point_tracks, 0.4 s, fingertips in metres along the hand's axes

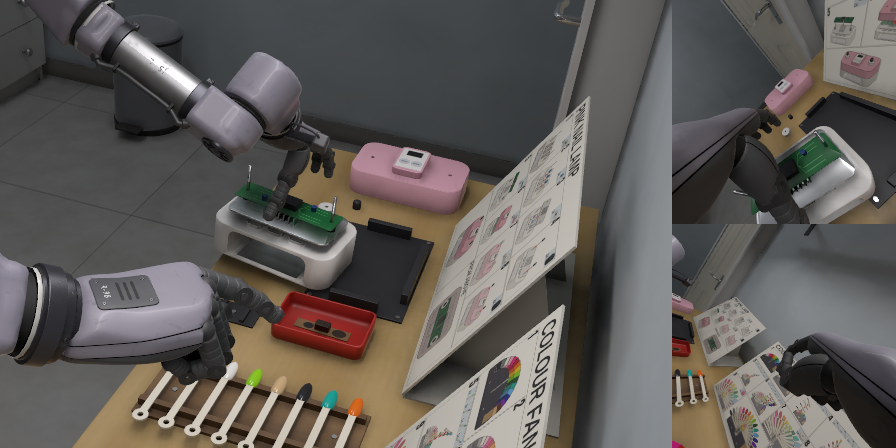R -97 109 689, 35 67 66, 84 -54 10, 0, tips 32 78 95, 26 110 122, 5 41 64, -11 37 59, -27 36 54. L -56 -41 1272, -15 82 55, -44 44 -78, 96, tips 15 30 114, 28 -122 114, 5 -123 115, -18 -123 110, -43 -117 91. Base. Camera 759, 10 -84 -53
0: (129.1, 266.4, 0.610)
1: (196.7, 373.1, 0.688)
2: (218.9, 358.6, 0.690)
3 thumb: (0.032, 0.078, 0.095)
4 index: (0.026, 0.110, 0.122)
5 middle: (0.005, 0.041, 0.064)
6 ring: (-0.011, 0.037, 0.059)
7 little: (-0.027, 0.036, 0.054)
10: (306.2, 118.1, 1.207)
11: (274.9, 211.4, 1.227)
12: (314.1, 177.3, 1.318)
13 thumb: (0.015, 0.030, 0.114)
14 index: (0.028, -0.122, 0.114)
15 middle: (0.005, -0.123, 0.115)
16 ring: (-0.018, -0.123, 0.110)
17 little: (-0.043, -0.117, 0.091)
base: (0.000, 0.000, 0.000)

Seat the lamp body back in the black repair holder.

3 thumb: (0.032, 0.079, 0.095)
4 index: (0.027, 0.110, 0.122)
6 ring: (-0.011, 0.037, 0.058)
10: (302.1, 137.4, 1.222)
11: (272.0, 229.6, 1.242)
12: (310.3, 194.6, 1.333)
13 thumb: (0.015, 0.031, 0.113)
14 index: (0.028, -0.123, 0.114)
16 ring: (-0.017, -0.123, 0.110)
17 little: (-0.043, -0.117, 0.092)
